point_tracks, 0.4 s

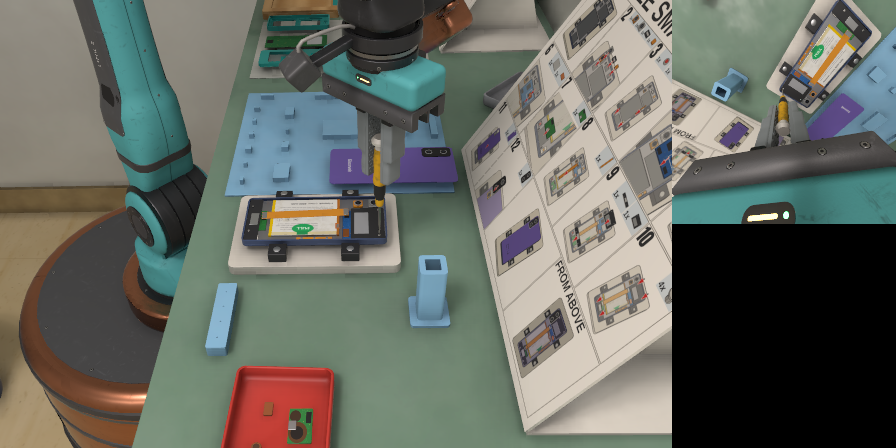R 45 -59 645, 4 75 66, -71 -44 55, 15. Camera 1364, -3 -75 -66
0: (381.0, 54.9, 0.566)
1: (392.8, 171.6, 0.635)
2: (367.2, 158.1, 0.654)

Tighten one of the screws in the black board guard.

0: (377.8, 55.3, 0.565)
1: (386.1, 163.4, 0.646)
2: (367.3, 167.2, 0.642)
